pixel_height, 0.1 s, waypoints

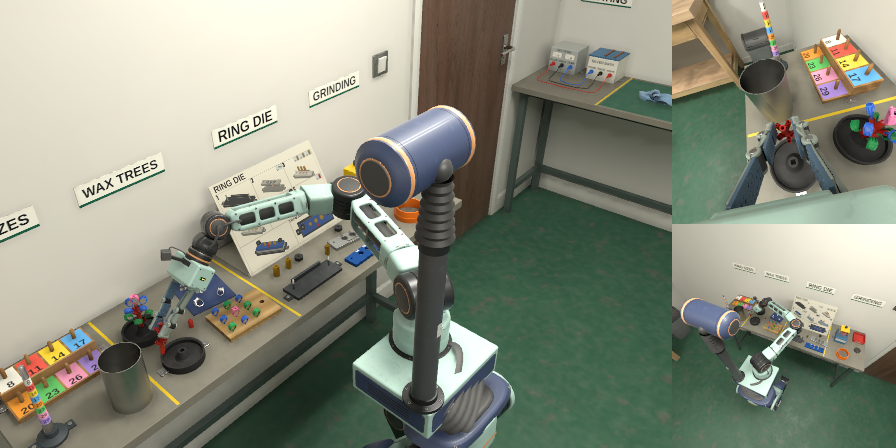R -459 1000 1078, -49 70 -52, -73 0 69, 27. Base. Camera 1135, -2 55 83, 100 3 0

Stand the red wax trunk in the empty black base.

R168323130500500500494 B500500500
